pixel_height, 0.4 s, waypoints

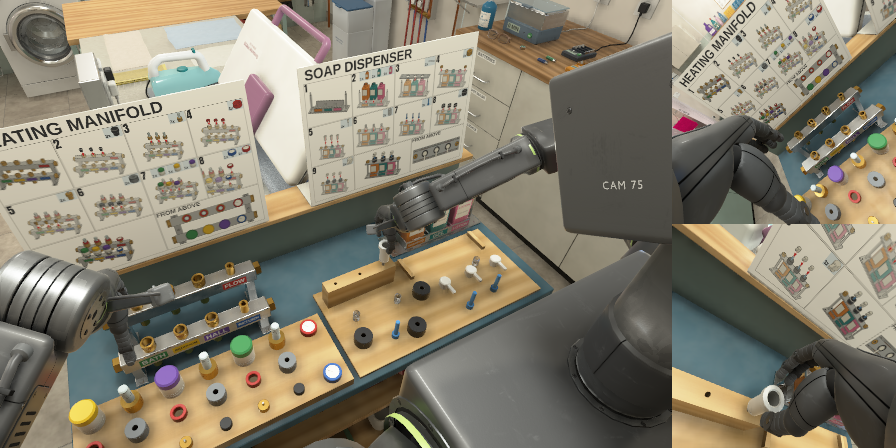R 111 650 628, 0 100 0, -20 0 98, 39, tips 13 13 105, 20 65 105, 5 65 105, -8 34 56, -18 32 50. L -261 463 298, 0 100 0, 45 0 -89, 81, tips 13 10 103, 18 -89 104, 3 -90 105, -11 -90 102, -24 -88 86. Base. Camera 794, 1 69 72, 100 -1 0

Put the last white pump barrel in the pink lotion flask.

R385243133501500500488t500505500i500492500m500492500r500500500l500500500 L123323332 B500500500
